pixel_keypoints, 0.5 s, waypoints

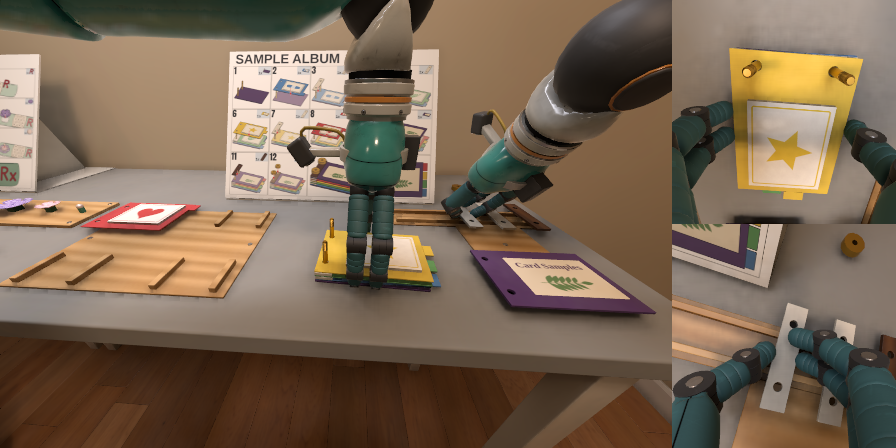R 216 -26 377, 4 40 92, 95 -30 9, 12, tips 0 -15 145, 12 11 146, -12 16 147. L 36 30 279, 0 87 49, 10 -49 87, 88, tips 0 57 145, 12 -48 146, -12 -48 147. Base. Head -3 30. Camera 189, 0 -87 -50

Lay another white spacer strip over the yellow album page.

R677371433620458454631452451t500502500i500500500m500495499 L537367473529486520528583418t500511500i500481500m500482500 B500501500
